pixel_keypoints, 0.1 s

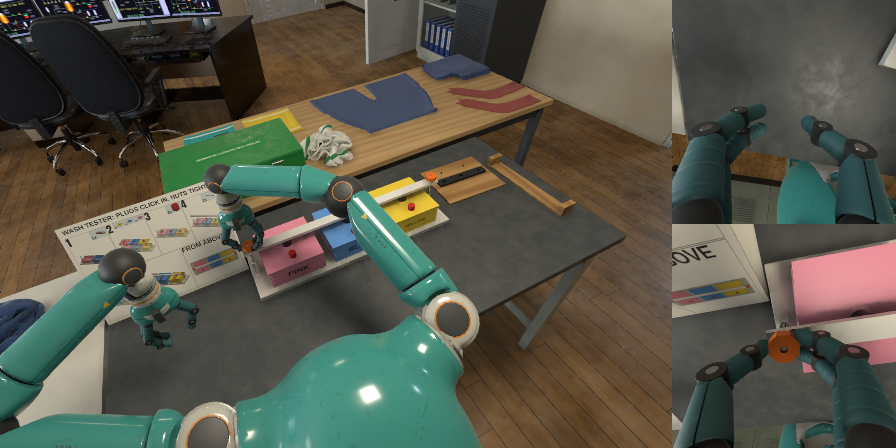R -252 59 965, 9 70 71, 95 -28 16, 25, tips 0 -22 145, 12 19 146, -12 20 146. L -357 242 768, 9 70 71, 81 -47 35, 38, tips 0 28 146, 12 -27 147, -12 -27 147. Base. Camera 850, -9 -70 -71

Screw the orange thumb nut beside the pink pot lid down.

R399484499406531501417527498t500522491i500485494m500484494 L318616500357646501329670498t500500500i500500500
